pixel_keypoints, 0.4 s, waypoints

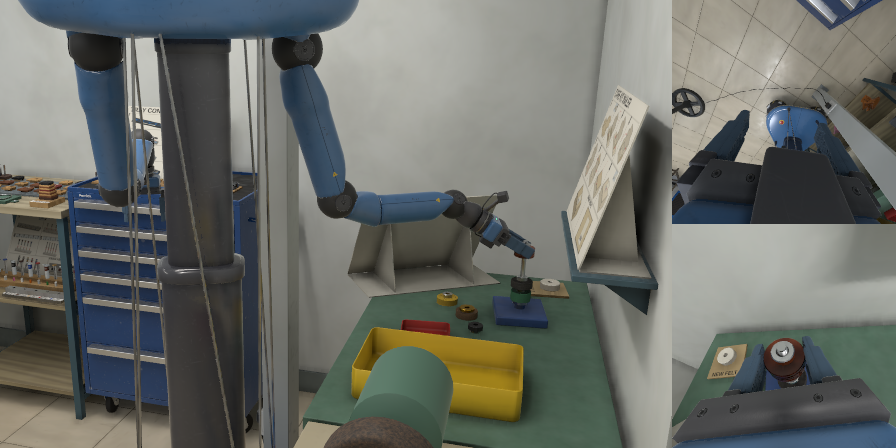R 492 64 1822, 86 51 5, -10 27 -96, 51. L -563 -21 2073, -2 96 28, 99 -2 13, 94. Base. Camera 1568, 2 -96 -28

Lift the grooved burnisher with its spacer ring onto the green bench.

R644470492682500489685511493 L307429500 B500500500
